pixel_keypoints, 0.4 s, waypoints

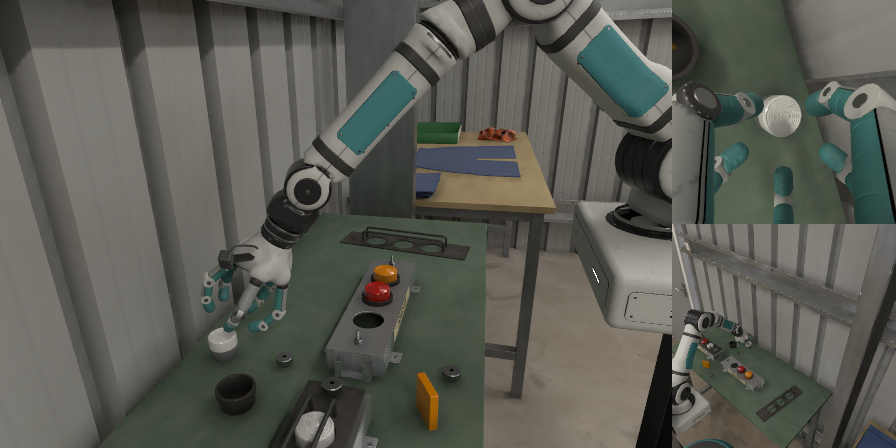R -170 145 771, -51 81 28, -5 -35 93, 64, tips 0 -40 146, 39 -12 146, 24 33 146, -24 32 147, -39 -13 146. Base. Camera 490, -4 -93 -35

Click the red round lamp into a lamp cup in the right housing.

R389549503381668511391624515t500500500i500500500m500500500r500500500l500500500 B500500500
